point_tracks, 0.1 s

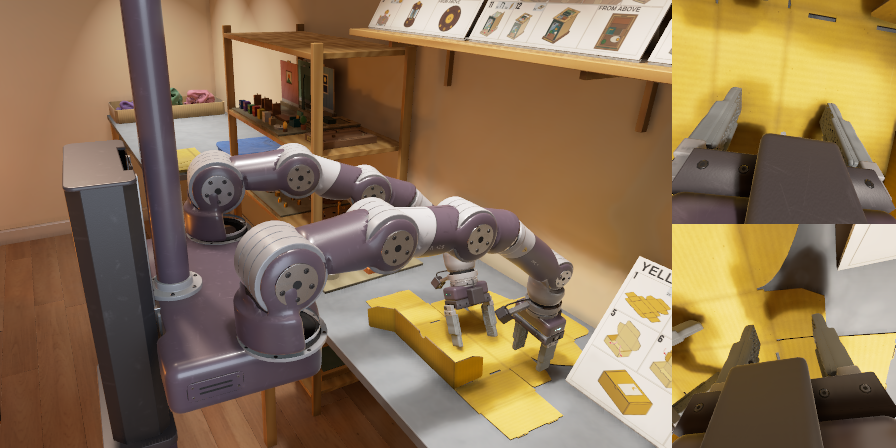R 417 277 1146, 2 85 52, 45 46 -77, 59. L 324 262 1248, 19 98 -4, -91 16 -39, 89. Base. Camera 756, 2 -92 -40
0: (539.8, 309.4, 1.083)
1: (516.6, 340.9, 1.176)
2: (543.6, 364.8, 1.115)
10: (463.6, 284.4, 1.252)
11: (454.6, 340.8, 1.226)
12: (492.2, 329.6, 1.269)
base: (0.000, 0.000, 0.000)

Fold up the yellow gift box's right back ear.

0: (547.2, 320.9, 1.075)
1: (523.7, 353.8, 1.164)
2: (551.7, 377.6, 1.102)
10: (462.5, 288.6, 1.254)
11: (453.5, 345.0, 1.228)
12: (491.1, 333.6, 1.271)
